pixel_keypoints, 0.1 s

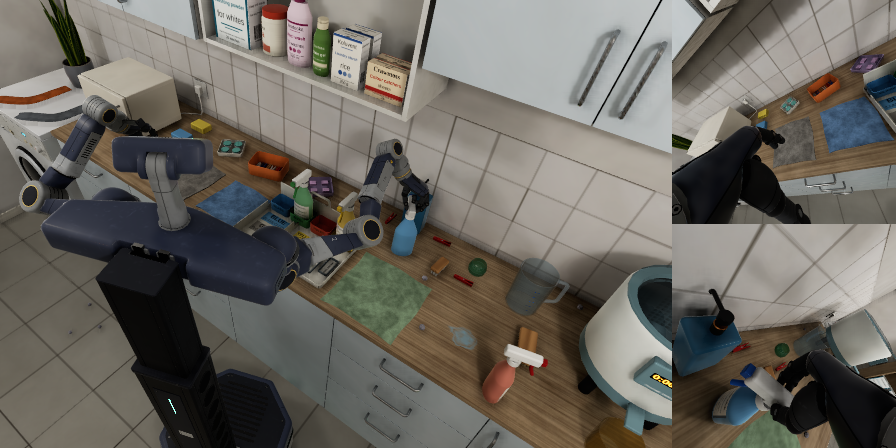R 266 -58 1475, -9 83 56, 99 11 -2, 19, tips 15 29 124, 24 62 125, 6 62 125, -10 40 61, -21 40 54. L -632 -243 1415, -7 72 70, -26 66 -70, 96, tips 15 12 123, 24 -105 124, 6 -106 125, -10 -40 66, -21 -38 60. Base. Camera 1197, 7 -71 -70

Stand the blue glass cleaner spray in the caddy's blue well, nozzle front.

R583423492573469493580470493t502522493i498488496m500489495r500501498l500500498 L302342500301404500321376500t500500500i500500500m500500500r500500500l500500500 B500500500
